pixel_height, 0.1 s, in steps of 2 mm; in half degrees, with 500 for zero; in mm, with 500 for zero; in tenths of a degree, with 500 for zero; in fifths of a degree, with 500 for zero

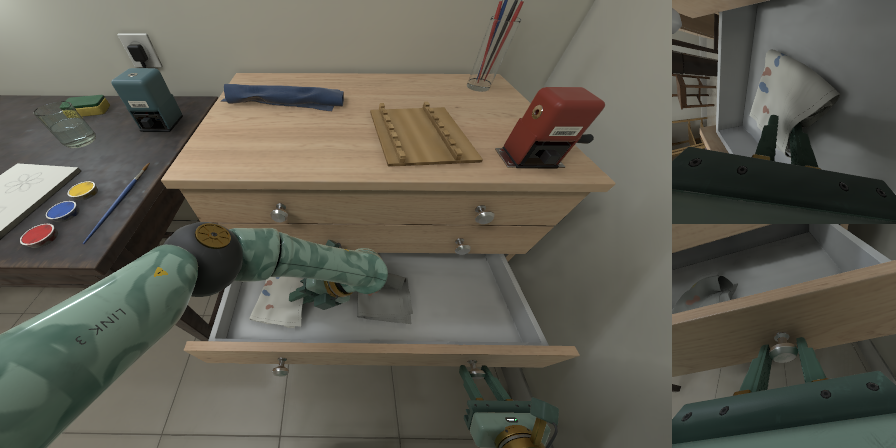R 288 593 94, 1 53 85, 100 -1 -1, 34. L -92 580 250, -72 69 2, 69 72 1, 17. Base. Head 0 50. Camera 1108, 0 77 64, 100 0 0

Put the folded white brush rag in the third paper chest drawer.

R475373257500500500490 L296297265501500500506
